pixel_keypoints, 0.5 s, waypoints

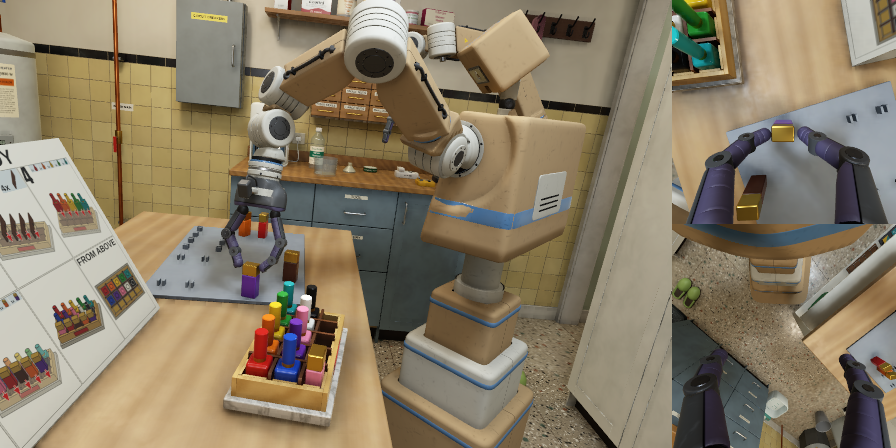R 181 -237 1203, -10 96 27, -68 13 -72, 126, tips 0 -74 146, 0 74 147. L -149 67 772, -15 99 2, -98 -15 16, 30, tips 0 24 146, 0 -23 147. Base. Camera 1223, 10 -96 -27

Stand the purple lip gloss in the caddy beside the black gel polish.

R570303500 L426449497408547495424551499t500495500i500509498 B500500500
